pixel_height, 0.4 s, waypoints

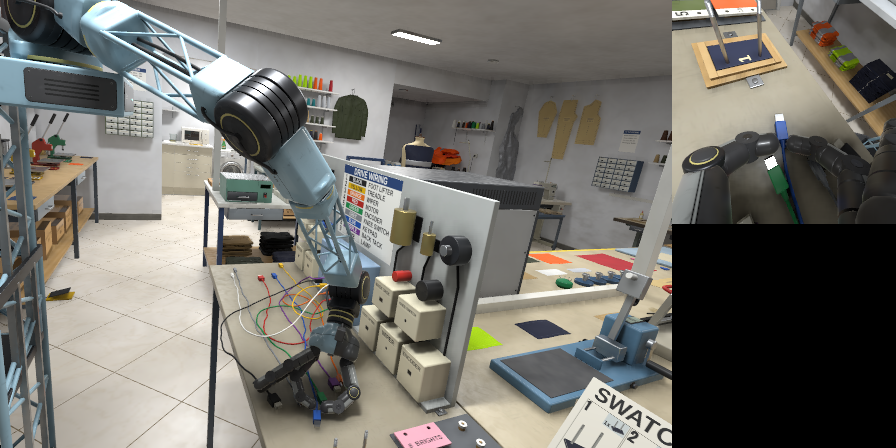R 24 551 661, -18 71 -68, -98 -14 12, 8, tips 0 -18 158, 30 125 157, 0 13 161, -30 125 157. Base. Camera 565, 3 24 97, 99 -11 0

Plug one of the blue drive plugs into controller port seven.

R317400034500499500492t500519488i500488509m500471480r500488510 B500500500
